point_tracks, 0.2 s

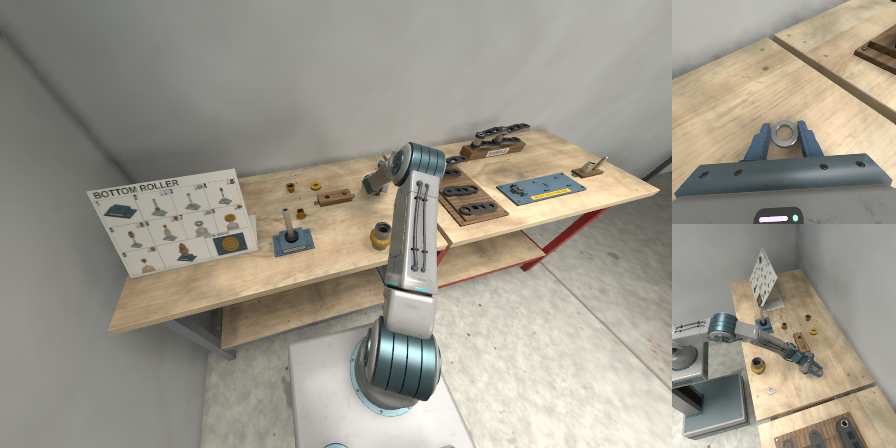R 195 -184 1069, 24 -14 96, 95 23 -20, 38. Base. Camera 700, 0 -66 -75
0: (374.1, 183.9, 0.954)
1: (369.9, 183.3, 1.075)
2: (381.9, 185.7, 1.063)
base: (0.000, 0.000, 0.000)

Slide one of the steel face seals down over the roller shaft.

0: (373.9, 183.0, 0.948)
1: (370.6, 182.7, 1.068)
2: (380.6, 184.7, 1.058)
